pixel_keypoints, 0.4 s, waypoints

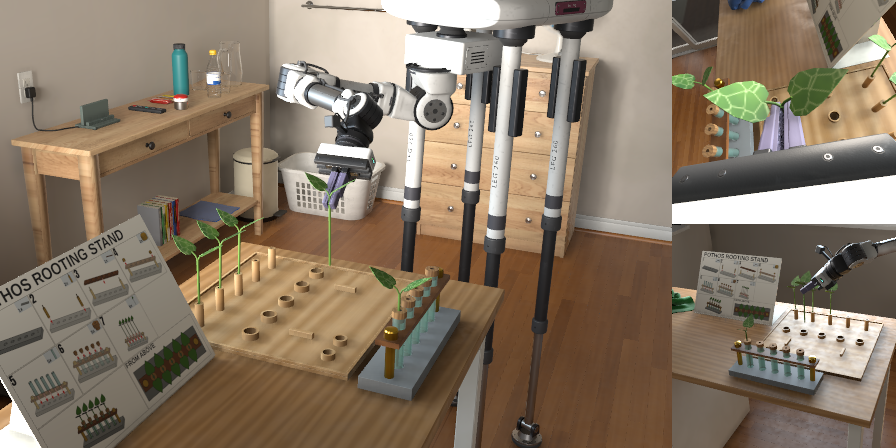R -10 -44 1563, -30 84 -45, -93 -14 35, 3. Base. Camera 775, 2 -94 -35

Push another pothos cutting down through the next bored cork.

R568398430554478428545476427 B500500500
